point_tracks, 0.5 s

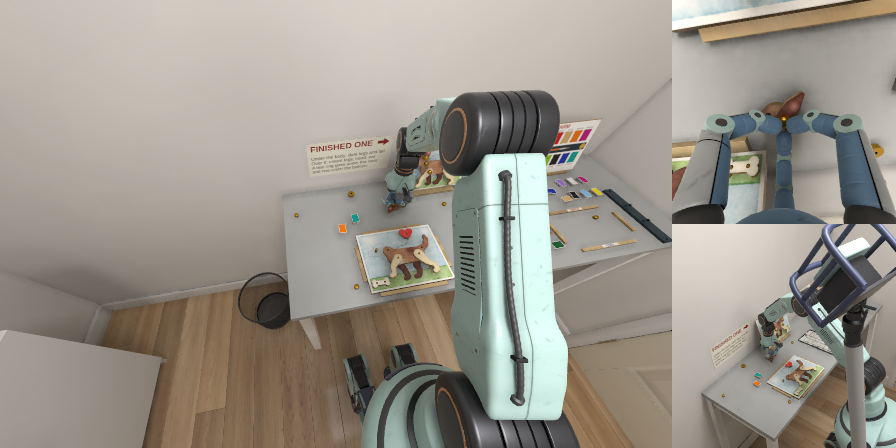R 209 -80 834, 0 58 81, -89 -36 26, 7, tips 0 -11 132, 10 6 133, -10 6 133. Base. Camera 665, 0 -58 -81
0: (400.4, 176.3, 0.736)
1: (396.4, 202.3, 0.830)
2: (389.2, 199.8, 0.837)
3: (0.000, -0.011, 0.132)
4: (0.010, 0.006, 0.133)
5: (-0.010, 0.006, 0.133)
base: (0.000, 0.000, 0.000)

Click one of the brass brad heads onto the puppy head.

0: (400.3, 176.4, 0.736)
1: (395.4, 202.1, 0.831)
2: (390.1, 200.2, 0.837)
3: (0.000, -0.004, 0.131)
4: (0.002, 0.001, 0.130)
5: (-0.002, 0.001, 0.130)
